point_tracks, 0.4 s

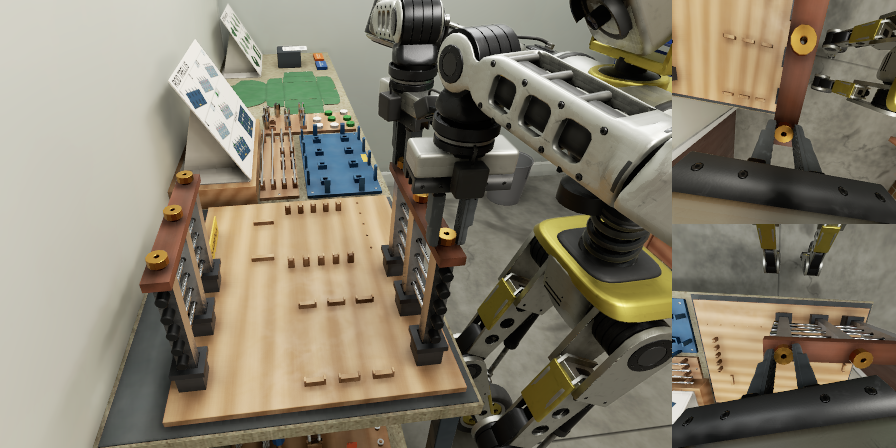R 111 -103 706, 1 82 57, 39 52 -76, 24. L 137 12 541, 0 82 57, 100 -5 8, 24. Base. Camera 1419, -1 -82 -57
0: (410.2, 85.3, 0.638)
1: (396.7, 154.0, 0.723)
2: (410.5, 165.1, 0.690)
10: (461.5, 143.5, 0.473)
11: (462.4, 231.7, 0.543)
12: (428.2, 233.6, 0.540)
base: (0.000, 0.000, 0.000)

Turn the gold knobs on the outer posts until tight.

0: (410.8, 85.6, 0.637)
1: (407.7, 155.3, 0.719)
2: (400.1, 164.3, 0.693)
10: (461.7, 143.7, 0.472)
11: (458.4, 239.3, 0.530)
12: (434.0, 227.2, 0.551)
